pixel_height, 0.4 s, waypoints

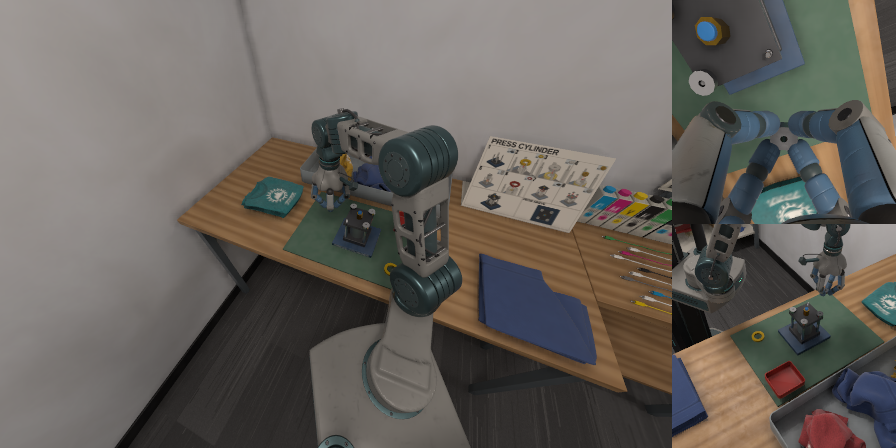R -18 548 556, 0 100 0, -100 0 -1, 18, tips 0 -18 157, 19 0 156, 0 19 157, -19 0 157. Base. Camera 732, 0 76 65, 100 0 0

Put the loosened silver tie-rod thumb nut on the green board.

R324217095500568500485t500512494i483500491m500482490r519500490 B500500500
